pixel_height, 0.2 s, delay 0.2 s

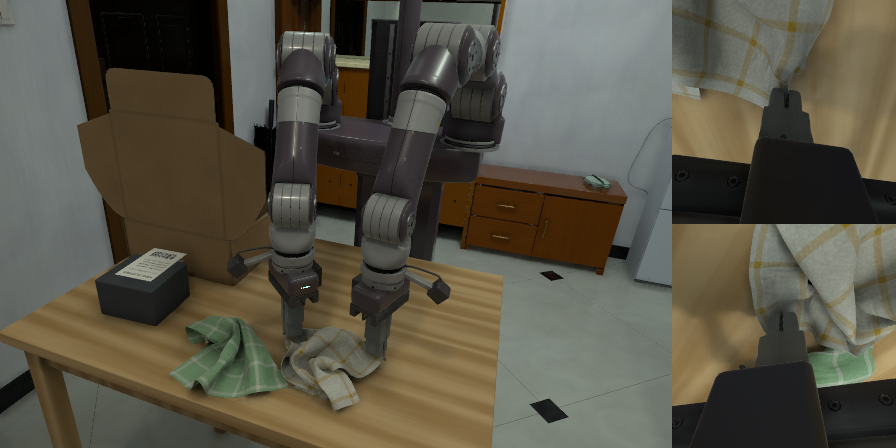R -56 474 630, 0 100 1, 48 1 -88, 1. L 83 473 587, -1 100 0, 62 1 78, 2. Base. Camera 510, 2 41 91, 100 -4 0

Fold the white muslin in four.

R299302081501507499499 L385319082500498500499 B500500500
